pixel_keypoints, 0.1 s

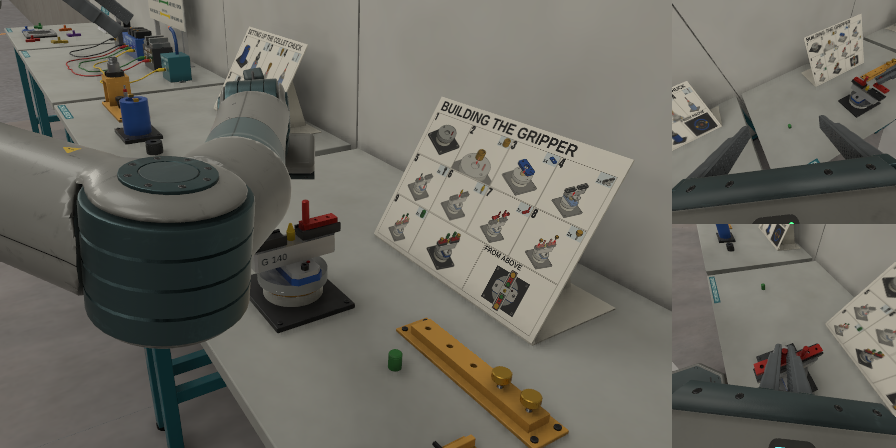R -93 -43 931, -1 32 95, 100 1 0, 10. L -418 -390 1174, 74 53 42, 15 47 -87, 128. Base. Camera 1353, 0 -90 -43

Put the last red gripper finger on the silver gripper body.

R431420502432466502444467502 L228139501279209501290189501 B500500500
